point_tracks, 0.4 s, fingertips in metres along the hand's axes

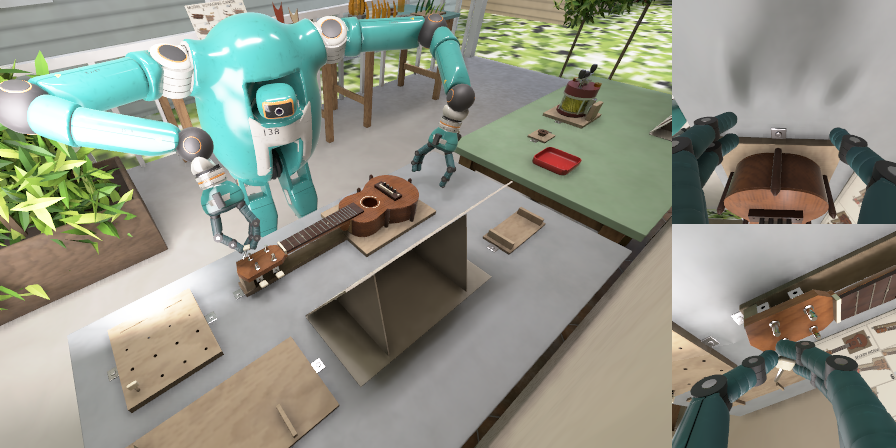R -204 46 736, 36 88 30, 91 -40 8, 5, tips 0 -14 145, 12 1 145, -12 15 147. L 294 -155 1018, -21 81 54, 58 55 -60, 89, tips 0 54 145, 12 -53 147, -12 -53 147. Base. Camera 646, -3 -73 -68
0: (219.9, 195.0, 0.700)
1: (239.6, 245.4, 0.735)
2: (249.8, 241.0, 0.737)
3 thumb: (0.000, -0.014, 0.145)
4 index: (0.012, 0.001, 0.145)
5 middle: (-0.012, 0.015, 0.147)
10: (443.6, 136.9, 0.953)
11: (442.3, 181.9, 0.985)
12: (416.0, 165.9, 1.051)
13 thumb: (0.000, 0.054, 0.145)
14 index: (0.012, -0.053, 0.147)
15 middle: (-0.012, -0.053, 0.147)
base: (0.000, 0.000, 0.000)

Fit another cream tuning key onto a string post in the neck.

0: (226.0, 189.3, 0.735)
1: (243.9, 236.0, 0.781)
2: (250.8, 231.8, 0.792)
3 thumb: (0.000, -0.010, 0.143)
5 middle: (-0.012, 0.008, 0.144)
10: (443.6, 136.8, 0.953)
11: (442.4, 181.8, 0.985)
12: (416.0, 165.8, 1.051)
